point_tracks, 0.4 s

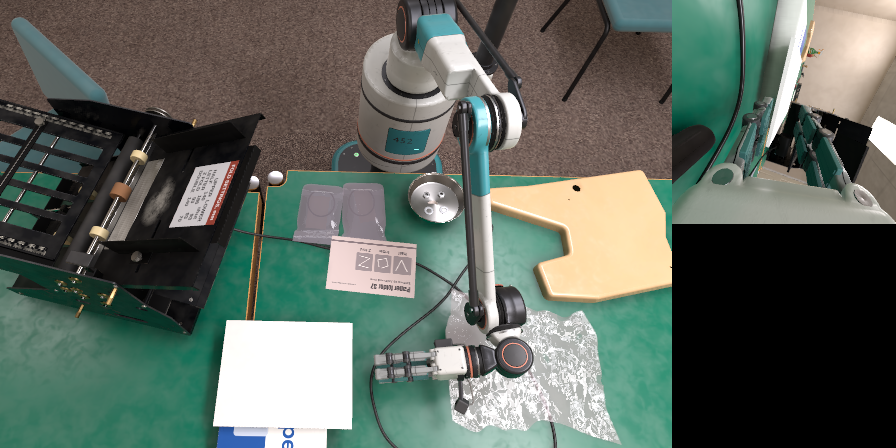R 104 300 966, -98 13 15, -19 -44 -88, 40. Camera 1078, 1 -46 -89
0: (444.0, 362.9, 0.949)
1: (386.6, 370.1, 0.993)
2: (383.8, 365.3, 0.940)

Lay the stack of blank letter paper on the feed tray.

0: (435.8, 363.9, 0.951)
1: (379.0, 371.3, 0.995)
2: (375.7, 366.5, 0.943)
